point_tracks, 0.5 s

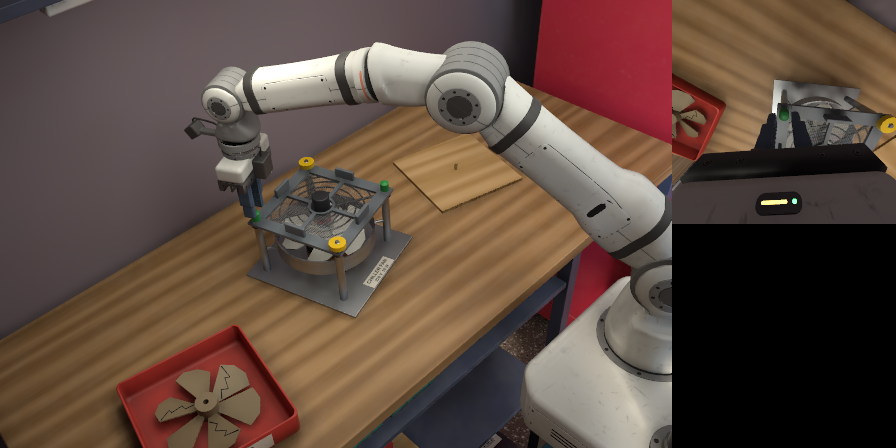R -145 -33 1218, 9 74 66, 33 -65 68, 21. Camera 941, -9 -74 -66
0: (240.5, 149.0, 1.139)
1: (247.6, 211.9, 1.205)
2: (257.2, 197.3, 1.232)

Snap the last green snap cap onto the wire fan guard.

0: (239.5, 147.9, 1.138)
1: (249.8, 207.2, 1.210)
2: (254.5, 200.0, 1.224)
